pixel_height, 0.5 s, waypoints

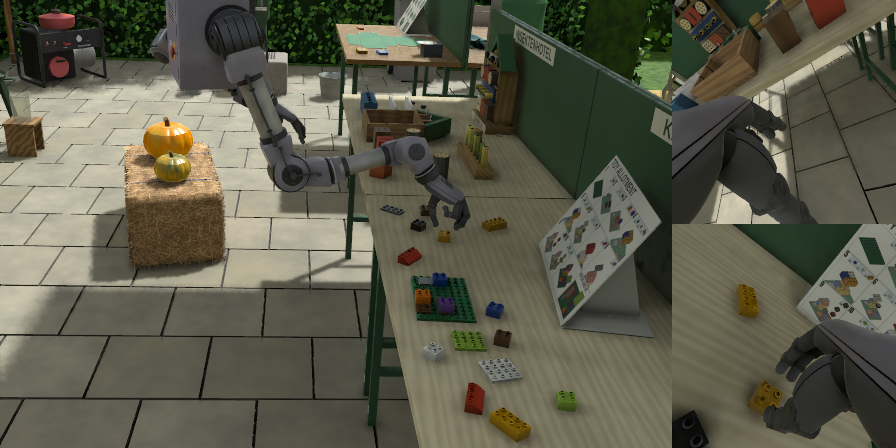R 323 769 1773, 1 100 0, 99 -1 -12, 39, tips 15 20 124, 23 74 126, 5 73 125, -11 40 66, -27 38 59. L -143 793 2508, 0 100 0, -95 0 -31, 96, tips 15 12 123, 26 -105 124, 5 -106 125, -16 -106 122, -40 -102 103. Base. Camera 819, 2 40 91, 100 -4 0

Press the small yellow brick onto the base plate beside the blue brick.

R444231023500499501497t500503500i500496500m500497500r500501499l500500500 L285140025
